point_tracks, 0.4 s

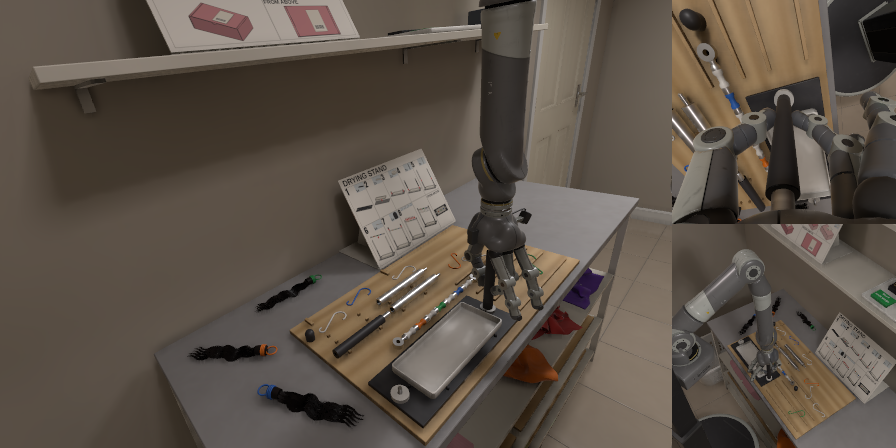R 349 133 789, 12 90 42, 38 35 -86, 15, tips 0 -21 175, 30 98 175, 0 18 178, -30 100 175. Base. Camera 588, -12 -90 -42
0: (492.6, 234.7, 0.739)
1: (483.0, 277.9, 0.804)
2: (494.8, 285.5, 0.774)
3: (0.000, -0.021, 0.175)
4: (0.030, 0.098, 0.175)
5: (0.000, 0.018, 0.178)
6: (-0.030, 0.100, 0.175)
base: (0.000, 0.000, 0.000)

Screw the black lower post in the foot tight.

0: (492.1, 238.3, 0.743)
1: (486.2, 282.5, 0.802)
2: (490.9, 287.4, 0.784)
3: (0.000, -0.001, 0.167)
4: (0.030, 0.094, 0.176)
5: (0.000, -0.013, 0.162)
6: (-0.030, 0.099, 0.175)
